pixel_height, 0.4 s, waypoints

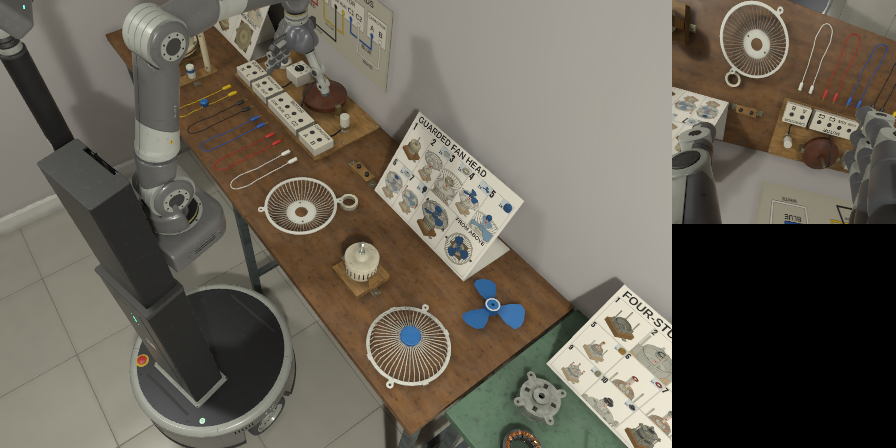R -100 989 1246, 0 100 0, -76 0 65, 152, tips 0 -92 176, 30 90 178, 0 90 178, -30 90 178. Base. Camera 1388, 0 80 60, 100 0 0

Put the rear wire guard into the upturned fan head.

R301079394500500500497t500505500i500495500m500495500r500495500
